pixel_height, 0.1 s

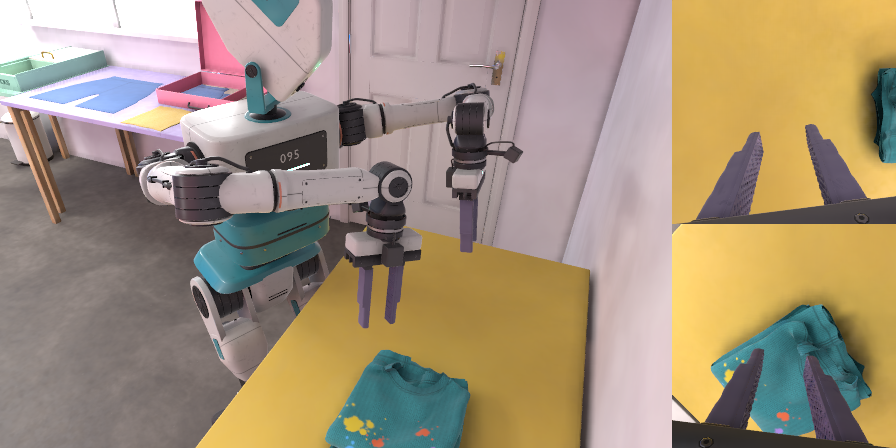R 68 631 659, -6 97 -23, 93 14 35, 43. L 275 589 845, 8 98 -18, -39 -13 -91, 46. Base. Camera 811, -1 54 84, 100 1 0

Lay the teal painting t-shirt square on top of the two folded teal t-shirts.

R378320174503516497497 L466235221503500499500 B500500500
